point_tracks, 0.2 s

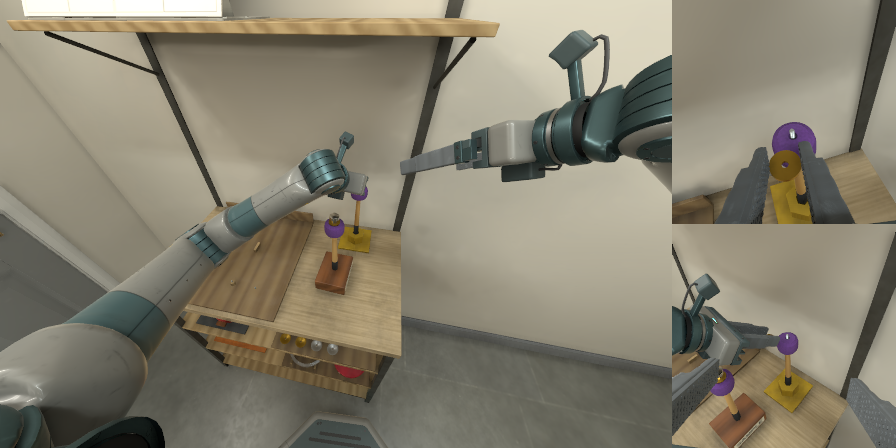R 189 -111 421, -38 -6 92, 92 -15 37, 128. L 48 -114 676, 29 -6 96, 93 25 -26, 30. Base. Camera 1511, 0 -73 -69
0: (504.4, 148.3, 0.310)
1: (403.9, 166.3, 0.394)
2: (463.6, 162.1, 0.448)
10: (340.6, 180.4, 0.561)
11: (359.0, 187.0, 0.669)
12: (343.2, 183.5, 0.683)
base: (0.000, 0.000, 0.000)

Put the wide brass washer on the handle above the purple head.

0: (504.4, 148.3, 0.310)
1: (403.9, 166.3, 0.394)
2: (463.6, 162.0, 0.448)
10: (345.3, 178.7, 0.561)
11: (358.4, 184.5, 0.673)
12: (352.1, 183.1, 0.679)
